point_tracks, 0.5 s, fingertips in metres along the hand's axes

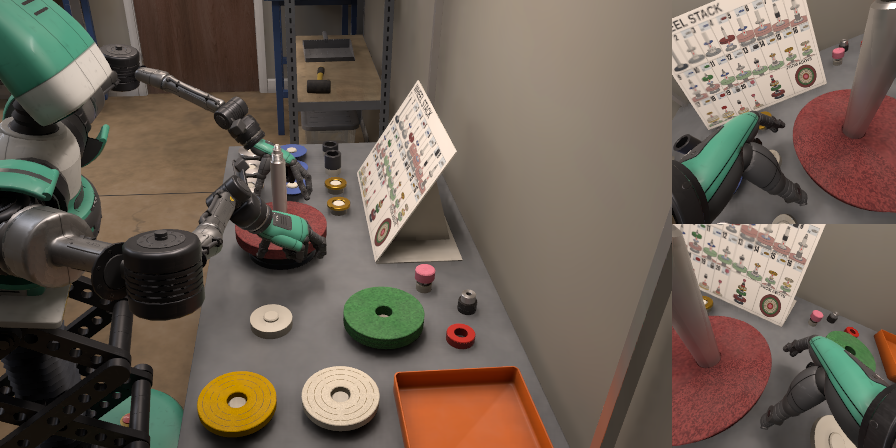R -92 56 1258, -4 62 79, 99 -5 9, 96, tips 15 -12 123, 24 105 124, 6 106 125, -10 40 66, -21 39 60. L -126 -66 1455, 4 98 22, -99 6 -9, 96, tips 15 13 123, 24 -105 125, 6 -106 125, -10 -40 66, -21 -40 59. Base. Camera 1574, 0 -85 -53
0: (288.1, 213.5, 1.164)
1: (260.5, 252.4, 1.253)
2: (317.9, 249.1, 1.263)
3 thumb: (0.015, -0.012, 0.123)
4 index: (0.024, 0.105, 0.124)
5 middle: (0.006, 0.106, 0.125)
6 ring: (-0.010, 0.040, 0.066)
7 little: (-0.021, 0.039, 0.060)
10: (278.1, 143.5, 1.430)
11: (256.0, 196.2, 1.450)
12: (305.7, 193.6, 1.461)
13 thumb: (0.015, 0.013, 0.123)
14 index: (0.024, -0.105, 0.125)
15 middle: (0.006, -0.106, 0.125)
16 ring: (-0.010, -0.040, 0.066)
17 little: (-0.021, -0.040, 0.059)
base: (0.000, 0.000, 0.000)

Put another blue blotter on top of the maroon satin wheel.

0: (332.4, 227.6, 1.086)
1: (297.5, 270.2, 1.169)
2: (357.4, 262.7, 1.190)
3 thumb: (0.016, -0.013, 0.123)
4 index: (0.024, 0.106, 0.125)
5 middle: (0.005, 0.106, 0.125)
6 ring: (-0.010, 0.041, 0.066)
10: (292.2, 124.0, 1.496)
11: (265.6, 171.7, 1.520)
12: (312.3, 175.8, 1.511)
13 thumb: (0.016, 0.012, 0.123)
14 index: (0.024, -0.106, 0.124)
16 ring: (-0.010, -0.041, 0.066)
